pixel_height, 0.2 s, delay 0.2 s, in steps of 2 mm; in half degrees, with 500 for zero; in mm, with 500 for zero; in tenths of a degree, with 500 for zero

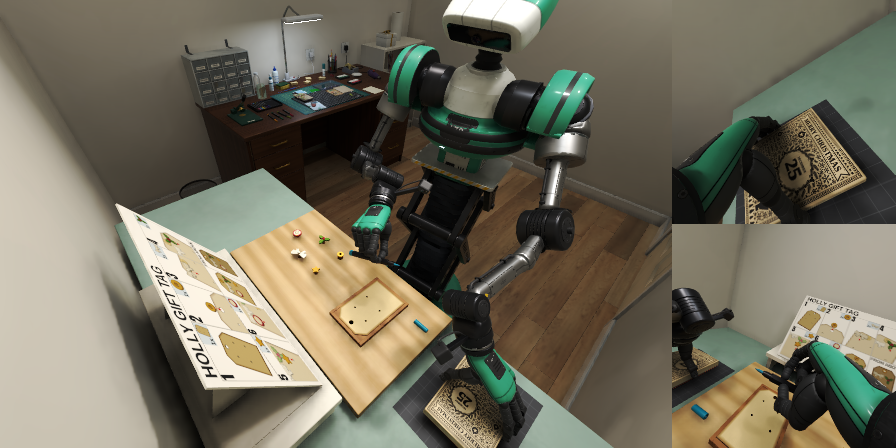R 99 527 453, 6 81 -59, -55 -47 -69, 1, tips 17 35 107, 19 56 109, 7 46 63, -10 43 56, -22 41 51. L 278 666 204, -10 99 -10, -68 0 73, 96, tips 14 23 117, 21 -113 120, 4 -112 124, -12 -114 117, -27 -104 102. Base. Camera 1543, 0 67 74, 100 0 0

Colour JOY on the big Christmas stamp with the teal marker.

R378262508500500500499t502515491i502485489m500500499r500500500l500500500 L474403441500500500500t498492502i500514504m500516502r500499500l499499499 B500500500
